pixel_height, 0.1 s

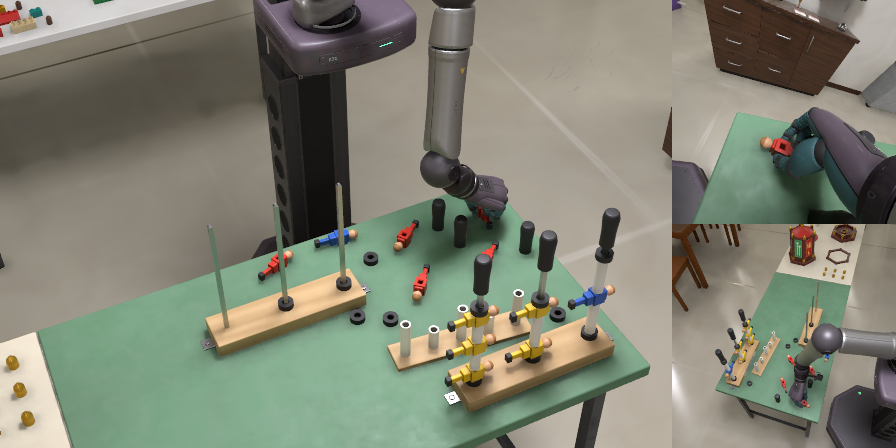R 249 1446 1599, -5 95 31, 99 0 16, 6, tips 15 33 124, 16 64 125, 6 44 72, -10 40 64, -21 39 58. Base. Camera 1464, -3 68 73, 100 4 0

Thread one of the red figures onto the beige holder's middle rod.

R481207019500500500494t502516495i502484495m500500497r500500497l501500497 B500500500
